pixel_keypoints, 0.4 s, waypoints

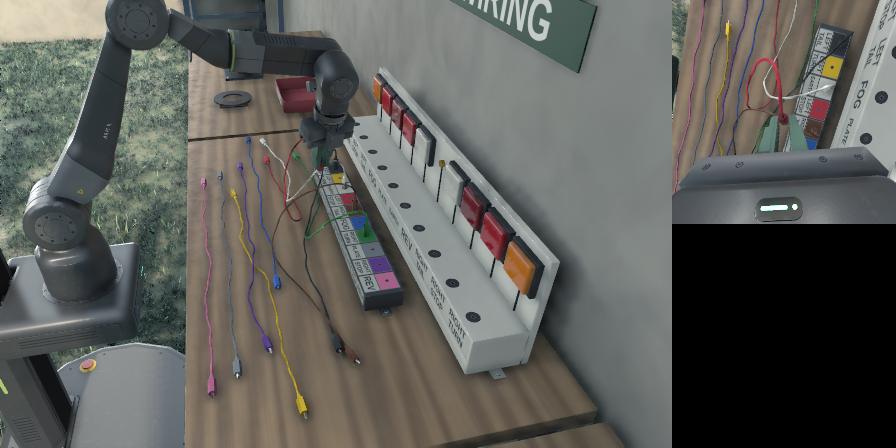R -35 -142 1183, -16 64 75, 84 -30 45, 13. Base. Camera 1520, 0 -82 -58

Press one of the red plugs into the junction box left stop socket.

R539364536516412544523408539 B500500500
